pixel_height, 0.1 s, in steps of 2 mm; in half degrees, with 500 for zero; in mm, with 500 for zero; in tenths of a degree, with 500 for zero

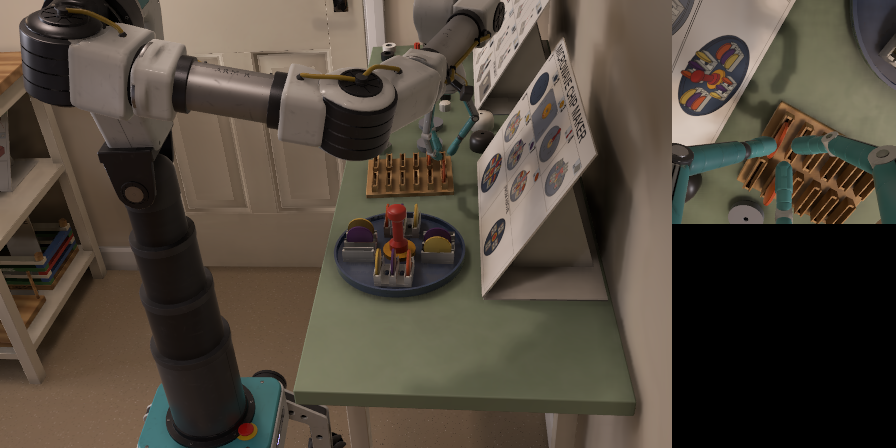R 132 728 1269, 1 99 14, -100 0 9, 16, tips 0 -15 199, 12 7 199, -12 7 200. Base. Camera 1680, -5 57 82, 100 9 0

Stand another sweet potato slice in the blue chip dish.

R441150470501499500501t500500500i500500500m501500500 B500500500
